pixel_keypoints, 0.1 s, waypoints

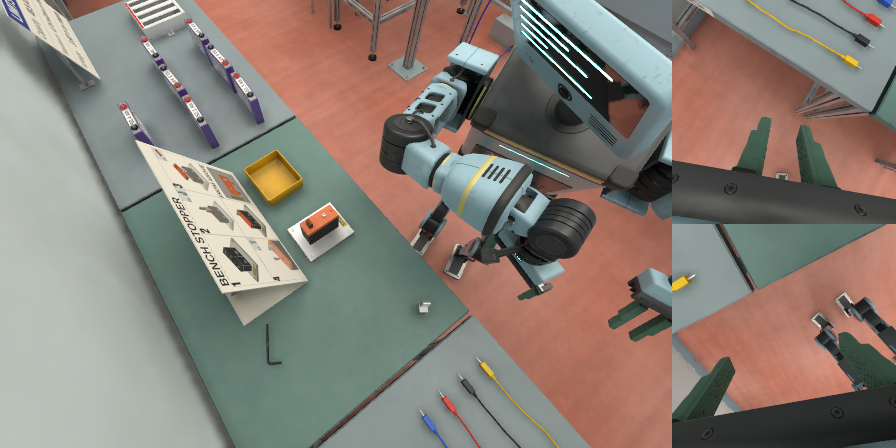R 362 97 665, 9 43 90, -40 -81 43, 110. L 560 201 602, -25 71 65, -82 -51 24, 28. Base. Camera 810, -1 -42 -91

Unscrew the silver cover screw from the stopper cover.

R698539504687610507650529502 L847601499
